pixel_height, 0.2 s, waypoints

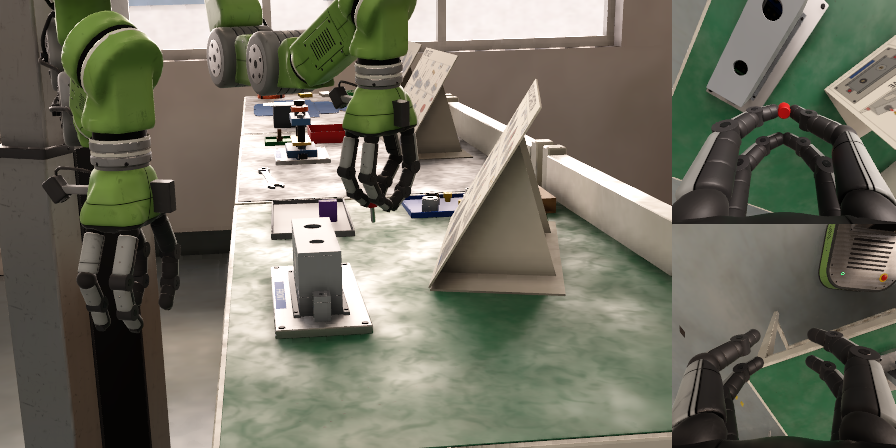R -218 303 874, 0 100 0, 26 0 96, 52, tips 18 -34 147, 18 34 146, -18 34 147, -18 -33 146. L 52 253 1135, 1 99 10, 78 -7 62, 8, tips 18 12 146, 18 -12 146, -18 -6 146, -18 4 146. Base. Camera 412, -1 24 97, 100 3 0

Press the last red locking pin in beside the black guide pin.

R134305109500500500499i500500501m500500500r500500500 L348208155500534505492t500484492i500524488m500521488r500478487 B500500500
